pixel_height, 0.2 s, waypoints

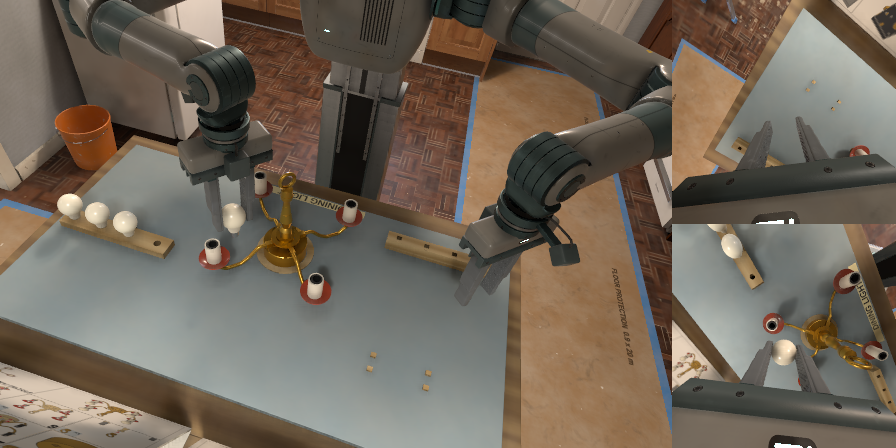R -118 575 532, -1 100 0, 83 0 56, 42. L 289 587 418, 0 100 0, -89 0 -45, 44. Base. Camera 757, 8 73 68, 99 -10 0

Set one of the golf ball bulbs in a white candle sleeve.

R270226187499500500494 L475290170500500500500 B500500500
